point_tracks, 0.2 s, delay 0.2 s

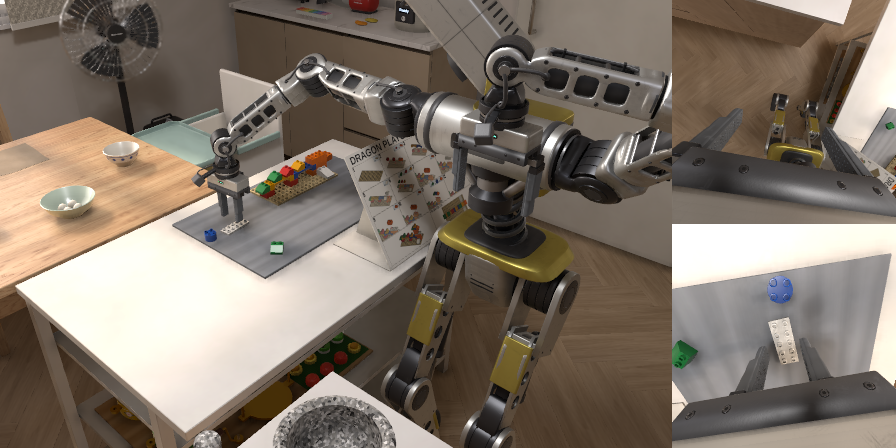R -281 -26 1725, 2 85 52, -80 -30 52, 44. L 241 -46 990, 1 85 52, -73 -35 59, 110. Base. Camera 924, -1 -85 -52
0: (226.1, 173.3, 1.663)
1: (239.3, 216.7, 1.709)
2: (222.4, 209.8, 1.742)
10: (500.6, 120.7, 0.927)
11: (455.6, 180.6, 1.028)
12: (529.5, 207.4, 0.952)
base: (0.000, 0.000, 0.000)

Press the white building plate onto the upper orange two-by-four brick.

0: (227.2, 181.3, 1.675)
1: (240.3, 224.1, 1.721)
2: (223.4, 217.2, 1.753)
10: (500.5, 120.7, 0.927)
11: (455.5, 180.6, 1.028)
12: (529.4, 207.5, 0.952)
